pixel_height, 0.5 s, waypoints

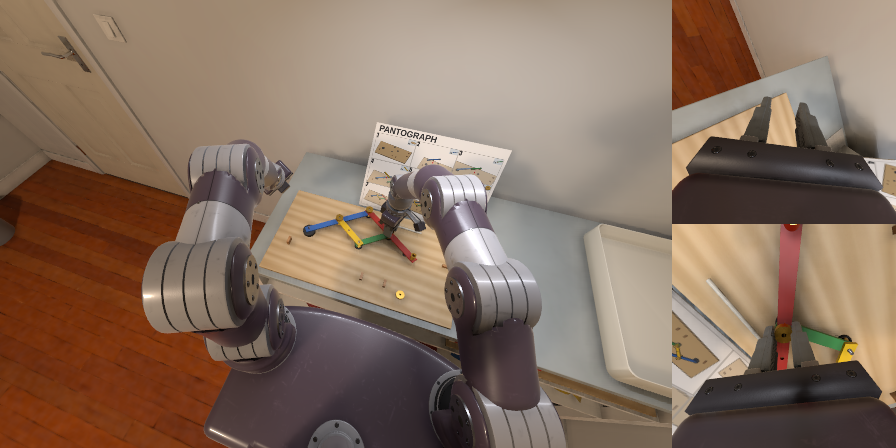R 183 782 480, 0 100 0, -66 0 -75, 23. L -179 664 594, -5 79 61, 72 -39 57, 36. Base. Head 19 57. Camera 840, 0 84 54, 100 0 0

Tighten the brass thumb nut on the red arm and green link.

R390229058500629500477 L279180177 B500500500
